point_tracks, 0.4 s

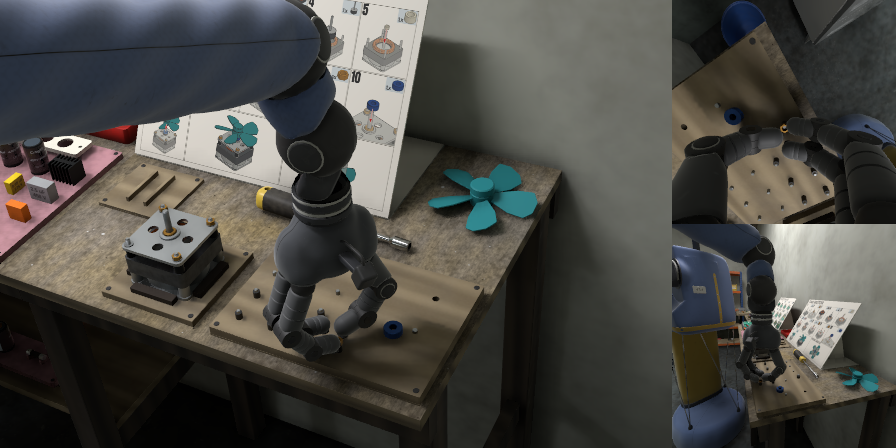R -1 125 1060, 7 79 61, -88 33 -33, 1, tips 0 -13 159, 15 12 161, -15 9 159. Camera 766, -7 -78 -62
0: (326.1, 252.3, 0.987)
1: (341.9, 331.7, 1.064)
2: (325.5, 338.6, 1.057)
3: (0.000, -0.013, 0.159)
4: (0.015, 0.012, 0.161)
5: (-0.015, 0.009, 0.159)

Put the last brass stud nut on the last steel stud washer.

0: (308.5, 222.0, 0.971)
1: (325.1, 304.1, 1.049)
2: (309.8, 312.0, 1.041)
3: (0.000, -0.010, 0.158)
4: (0.015, 0.009, 0.159)
5: (-0.015, 0.008, 0.159)
